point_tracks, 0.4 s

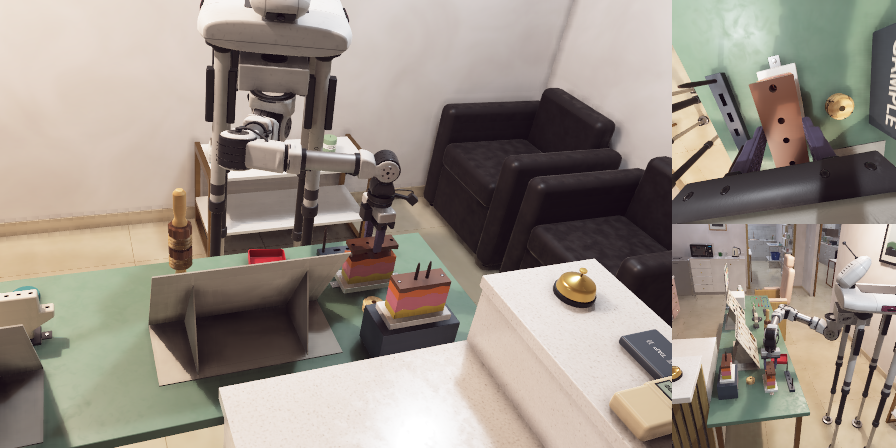R 96 45 1651, -11 83 54, 35 54 -76, 49. Base. Camera 1061, 12 -83 -55
0: (378.5, 201.4, 1.586)
1: (366.5, 232.9, 1.678)
2: (377.0, 247.9, 1.625)
base: (0.000, 0.000, 0.000)

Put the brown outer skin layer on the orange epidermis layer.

0: (377.9, 202.8, 1.587)
1: (366.7, 235.4, 1.675)
2: (375.6, 248.0, 1.630)
